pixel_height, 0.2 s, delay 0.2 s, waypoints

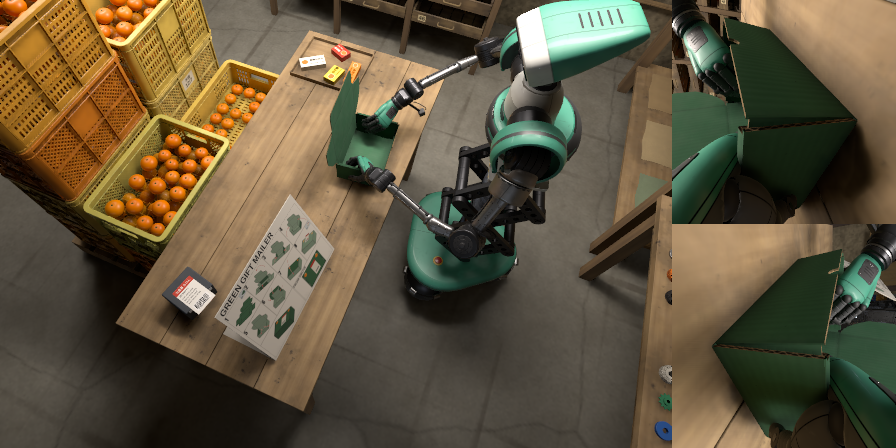R 149 1376 1148, -65 71 27, -35 3 -93, 16, tips 15 34 122, 21 66 125, 4 65 124, -12 62 122, -28 63 110. L 71 1376 911, -68 72 13, -22 -4 -97, 4, tips 15 -39 122, 19 -58 125, 4 -59 124, -13 -60 122, -28 -59 109. Base. Camera 1409, 1 89 46, 100 -1 0

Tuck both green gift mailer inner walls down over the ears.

R369124031501501499485t502512497i500490498m500498500r500498499l500500500 L350175028500500499496t504474488i501514495m500506498r500504499l501502499 B500500500
